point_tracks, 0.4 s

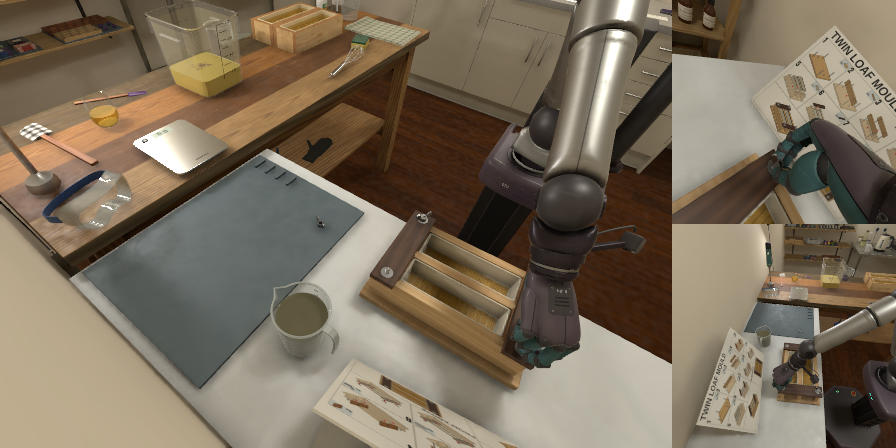R 311 193 520, -6 65 76, -6 75 -65, 7, tips 15 35 125, 24 57 125, 6 57 125, -10 43 56, -22 42 51. Base. Camera 625, 5 -65 -76
0: (574.3, 309.1, 0.429)
1: (525.6, 334.2, 0.529)
2: (531.2, 351.1, 0.511)
3: (0.015, 0.035, 0.125)
4: (0.024, 0.057, 0.125)
5: (0.006, 0.057, 0.125)
6: (-0.010, 0.043, 0.056)
7: (-0.022, 0.042, 0.051)
base: (0.000, 0.000, 0.000)

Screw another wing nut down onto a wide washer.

0: (573.4, 309.8, 0.431)
1: (525.8, 337.0, 0.529)
2: (529.8, 349.3, 0.516)
3: (0.016, 0.046, 0.121)
4: (0.023, 0.050, 0.123)
5: (0.006, 0.053, 0.123)
6: (-0.010, 0.043, 0.055)
7: (-0.021, 0.042, 0.051)
base: (0.000, 0.000, 0.001)
